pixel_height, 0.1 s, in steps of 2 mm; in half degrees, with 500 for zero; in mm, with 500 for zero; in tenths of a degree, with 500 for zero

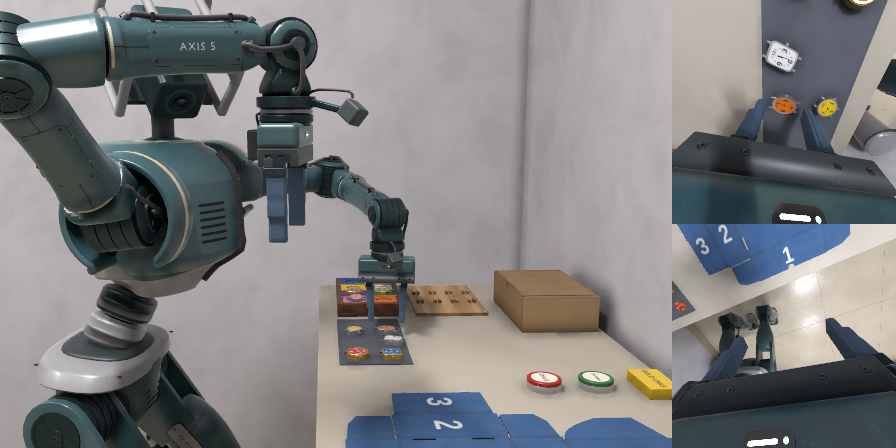R -59 133 823, 0 100 0, -12 0 -99, 110. L 100 406 1340, 0 100 0, -99 0 13, 50. Base. Camera 1246, 0 16 99, 100 1 0

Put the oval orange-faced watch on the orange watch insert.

L385320414
